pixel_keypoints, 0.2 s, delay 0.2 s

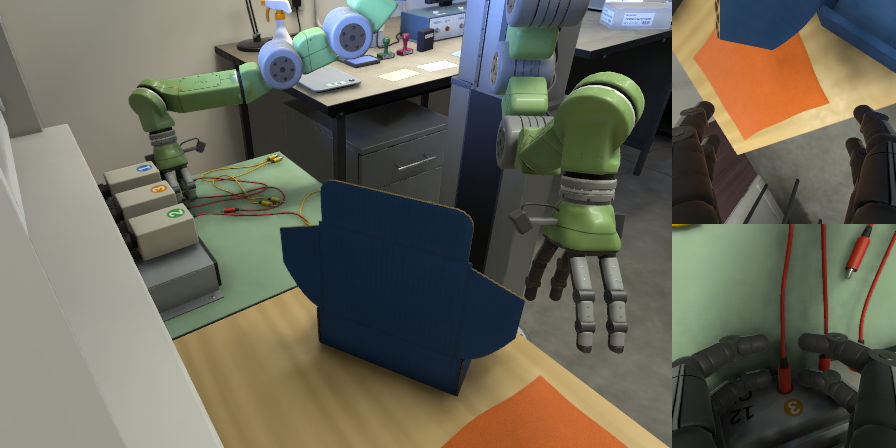R -373 -51 1179, 20 93 32, 49 19 -85, 23, tips 18 -20 131, 18 20 131, -18 20 131, -18 -20 131. L 300 116 620, -2 97 24, -2 -24 97, 126, tips 18 74 147, 18 -74 147, -18 -74 147, -18 74 147. Base. Camera 619, -2 -83 -55

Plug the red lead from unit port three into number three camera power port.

R345377492357447495360451500t500500500i500499500m500499500r500500500 L743498500705600500761672500 B500500500
